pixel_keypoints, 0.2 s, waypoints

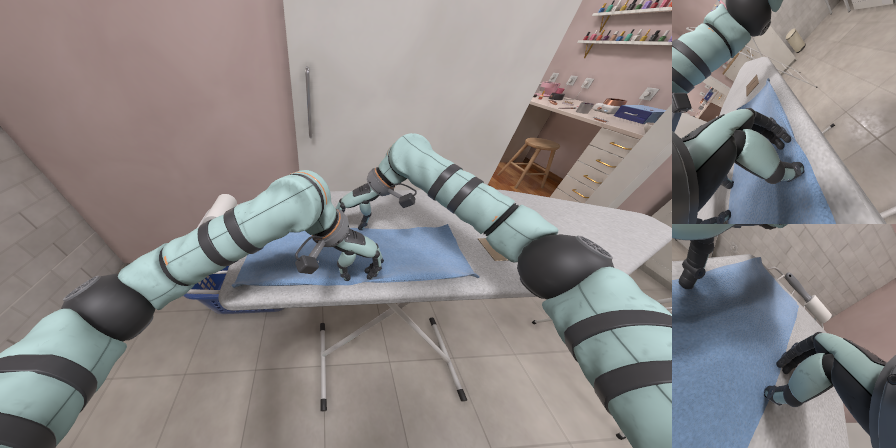R 39 5 549, -2 77 64, -100 -7 4, 29, tips 12 18 104, 17 60 106, 4 59 105. L 44 99 437, -1 76 64, -98 11 -14, 31, tips 13 -18 104, 18 -61 105, 3 -61 105. Camera 1248, 2 -77 -64

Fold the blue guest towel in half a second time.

R519439506524503505507501505t501500500i501500499m500500500 L527506504507577502535572504t500500500i500500500m500500500
